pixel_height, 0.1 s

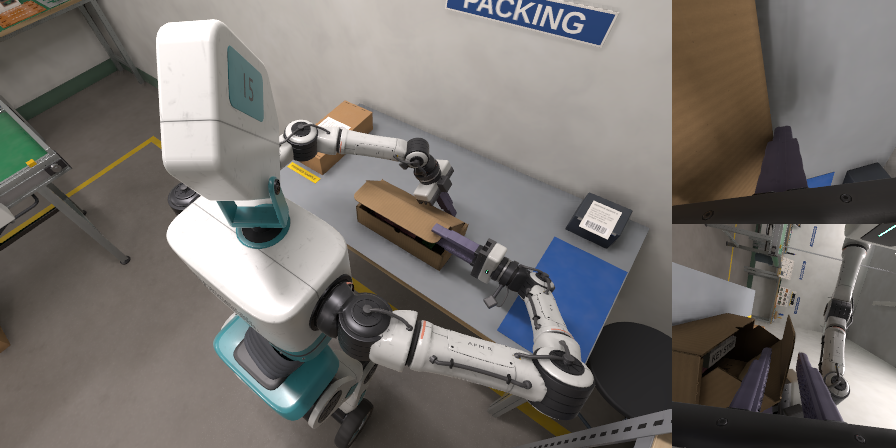R 183 806 525, -76 0 65, -5 -100 -5, 34. L 258 899 659, 45 89 -11, 57 -19 80, 0. Base. Camera 976, -8 81 58, 99 10 0

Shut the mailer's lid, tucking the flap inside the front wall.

R446238172506500494523 L450211077 B500500500
